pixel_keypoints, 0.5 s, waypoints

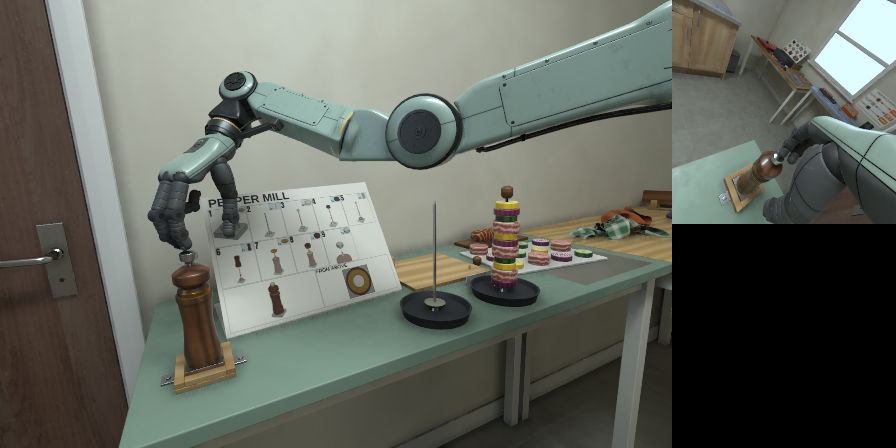R -214 15 536, 6 98 18, -60 18 -78, 65, tips 19 14 149, 31 98 150, 9 98 150, -13 49 80. Base. Camera 325, -6 -98 -19

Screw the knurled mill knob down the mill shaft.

R360406501394508505344525498t500500500i500500501m500500500r500500500
